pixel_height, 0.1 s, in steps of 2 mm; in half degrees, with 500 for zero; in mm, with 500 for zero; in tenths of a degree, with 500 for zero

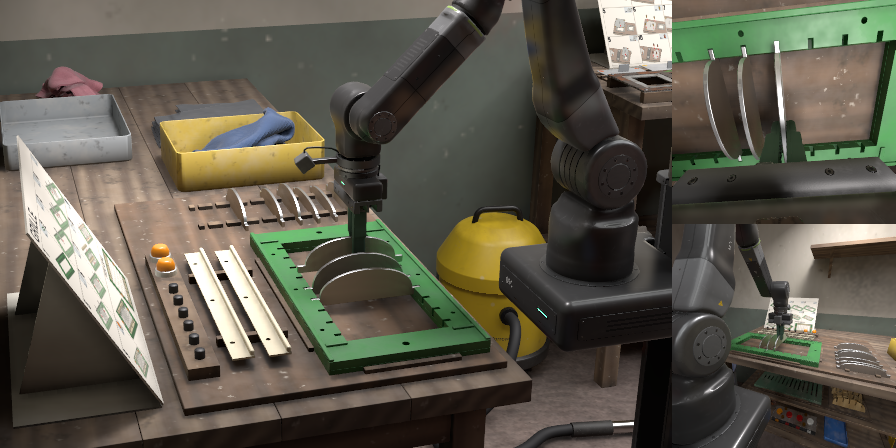R 36 685 1670, 0 100 0, -29 0 96, 5. Base. Camera 1625, 0 36 93, 100 0 0

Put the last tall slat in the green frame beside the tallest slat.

R355244469500500500495 B500500500
